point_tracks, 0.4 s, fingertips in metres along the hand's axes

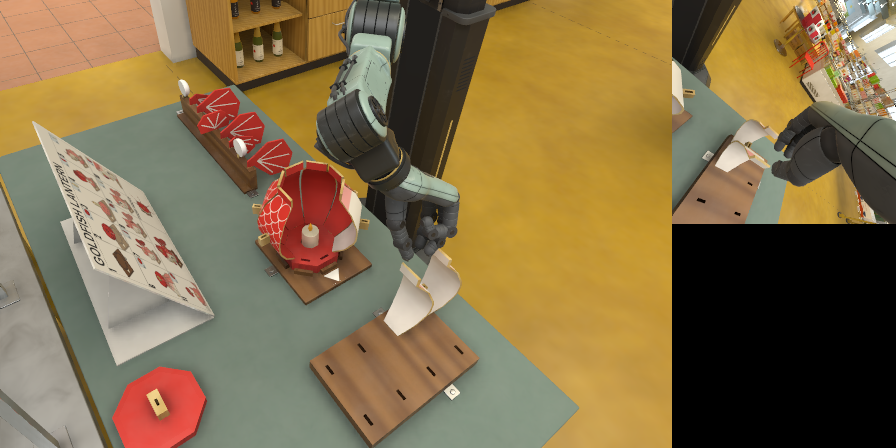R 130 35 749, 7 87 49, 86 -30 42, 16, tips 19 38 149, 31 73 150, 8 73 150, -13 48 80. Base. Camera 1584, 6 -68 -73
0: (417.2, 176.4, 0.690)
1: (406.8, 248.5, 0.742)
2: (424.3, 241.3, 0.757)
3 thumb: (0.019, 0.038, 0.149)
4 index: (0.031, 0.073, 0.150)
5 middle: (0.008, 0.073, 0.150)
6 ring: (-0.013, 0.048, 0.080)
base: (0.000, 0.000, 0.000)

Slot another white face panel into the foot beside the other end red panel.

0: (412.5, 188.0, 0.702)
1: (406.5, 258.8, 0.752)
2: (422.2, 250.0, 0.769)
5 middle: (0.008, 0.074, 0.150)
